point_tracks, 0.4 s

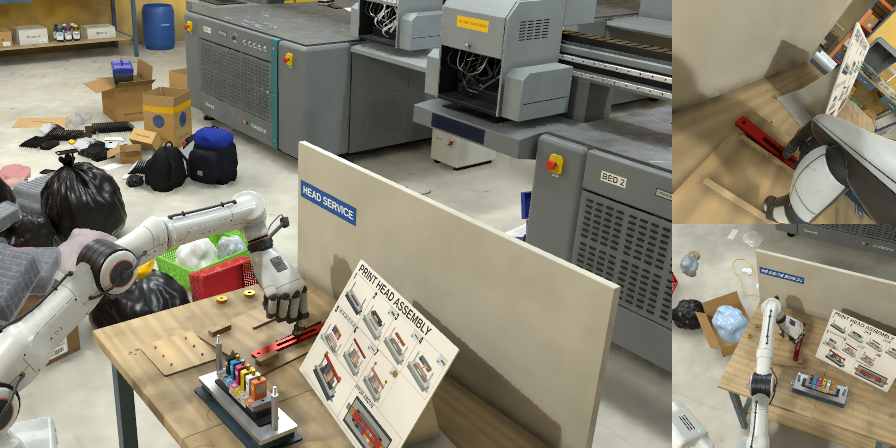R -132 244 2030, -10 89 45, 71 38 -60, 48, tips 22 19 176, 21 114 178, 9 62 106, -14 57 94, -31 56 85. Base. Camera 1055, 3 -92 -39
0: (286.0, 279.1, 1.976)
1: (273.5, 313.8, 2.050)
2: (291.5, 326.1, 2.010)
3: (0.022, 0.019, 0.176)
4: (0.021, 0.114, 0.178)
5: (0.009, 0.062, 0.106)
6: (-0.014, 0.057, 0.094)
7: (-0.031, 0.056, 0.085)
base: (0.000, 0.000, 0.000)

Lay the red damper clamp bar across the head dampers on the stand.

0: (286.3, 282.3, 1.979)
1: (273.8, 316.7, 2.054)
2: (292.0, 329.2, 2.013)
7: (-0.030, 0.056, 0.085)
